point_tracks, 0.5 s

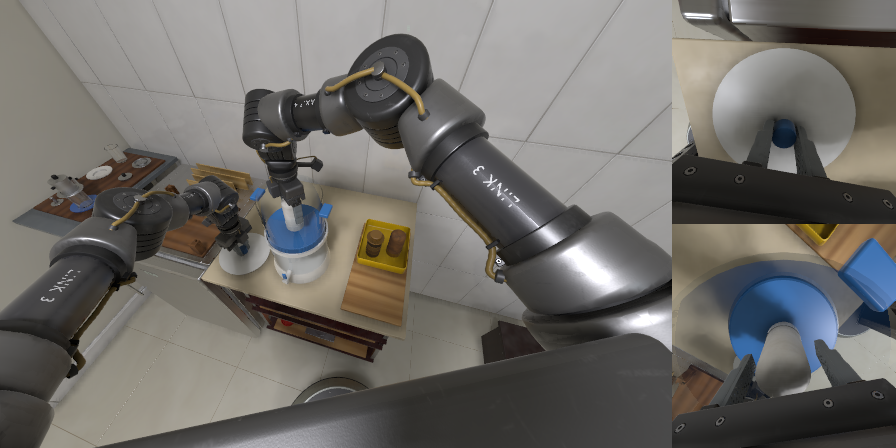R -125 -40 648, 0 64 76, 55 64 -54, 76. L -340 93 837, 0 64 76, 45 -68 57, 27. Base. Head -10 50. Camera 730, 0 -64 -77
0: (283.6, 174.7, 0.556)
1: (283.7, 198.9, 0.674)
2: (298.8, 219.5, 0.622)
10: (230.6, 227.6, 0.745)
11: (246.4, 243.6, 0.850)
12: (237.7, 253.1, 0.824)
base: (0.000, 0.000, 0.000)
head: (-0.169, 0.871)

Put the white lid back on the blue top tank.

0: (279.8, 155.0, 0.515)
1: (280.6, 184.4, 0.633)
2: (296.5, 205.2, 0.581)
10: (224.6, 217.4, 0.707)
11: (239.3, 238.0, 0.804)
12: (235.3, 242.2, 0.793)
